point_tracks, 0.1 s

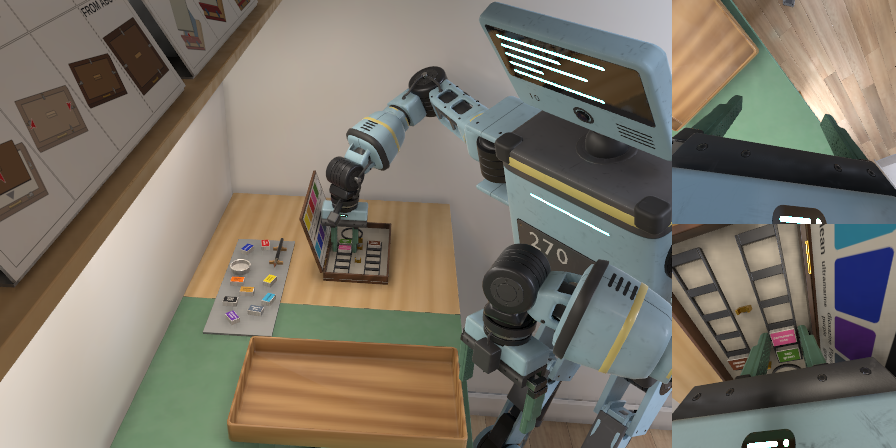R 22 57 1711, 0 85 53, -99 -5 9, 39. L 229 248 964, -1 86 51, 56 43 -71, 110. Base. Camera 949, 1 -86 -51
0: (344.0, 204.8, 1.647)
1: (355.3, 246.1, 1.709)
2: (332.3, 244.8, 1.714)
10: (506.2, 330.8, 0.902)
11: (529.3, 424.8, 0.918)
12: (463.2, 369.3, 1.010)
base: (0.000, 0.000, 0.000)

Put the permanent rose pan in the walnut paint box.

0: (344.1, 202.0, 1.643)
1: (355.0, 243.4, 1.705)
2: (332.7, 242.2, 1.709)
10: (506.3, 330.7, 0.902)
11: (529.4, 424.8, 0.918)
12: (463.3, 369.3, 1.010)
base: (0.000, 0.000, -0.001)
